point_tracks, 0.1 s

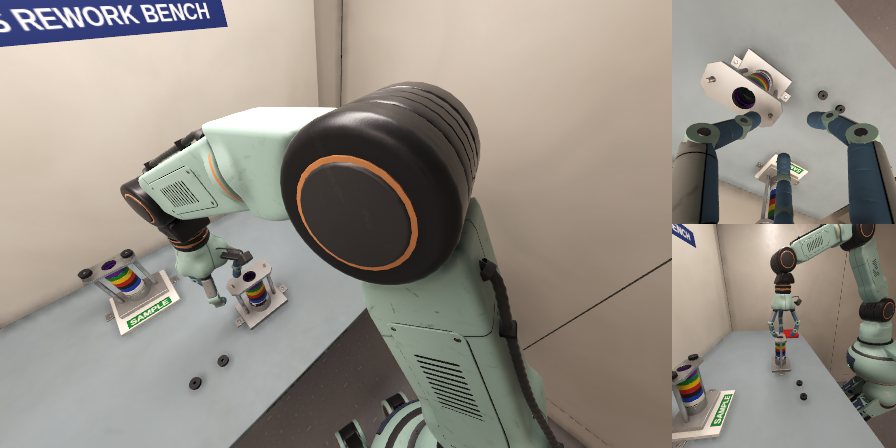R -256 134 531, -1 71 71, -63 54 -55, 61, tips 0 -38 147, 33 19 146, -34 19 147. Base. Camera 1515, 0 -71 -70
0: (198.4, 249.2, 0.446)
1: (235.4, 271.4, 0.553)
2: (202.6, 296.2, 0.509)
3: (0.000, -0.038, 0.147)
4: (0.033, 0.019, 0.146)
5: (-0.034, 0.019, 0.147)
base: (0.000, 0.000, 0.000)

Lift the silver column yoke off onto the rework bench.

0: (211.5, 247.3, 0.474)
1: (245.4, 269.7, 0.579)
2: (213.0, 291.1, 0.538)
3: (0.000, -0.039, 0.147)
5: (-0.033, 0.019, 0.147)
